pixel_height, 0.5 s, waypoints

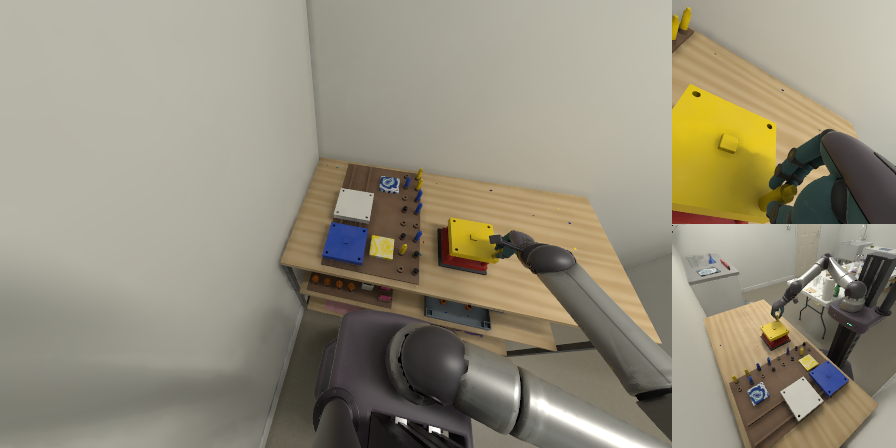R 532 657 326, 5 99 9, 51 -10 85, 10, tips 15 33 124, 24 57 125, 6 59 126, -10 42 56, -22 41 51. Base. Camera 800, 0 83 55, 100 0 0

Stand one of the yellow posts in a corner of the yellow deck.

R499251143500500500521t500490500i500512500m500511500r500497503l500499504
